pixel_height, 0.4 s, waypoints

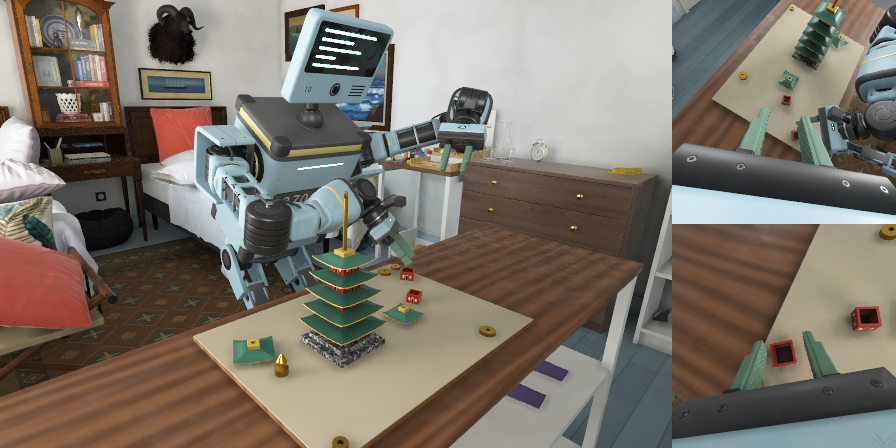R 198 401 1039, 65 74 -18, -26 -1 -97, 47. L 290 163 1028, -32 74 -59, -88 0 47, 37. Base. Camera 477, 1 29 96, 100 -2 0

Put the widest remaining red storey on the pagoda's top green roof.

R406270030499500499500 L452167314
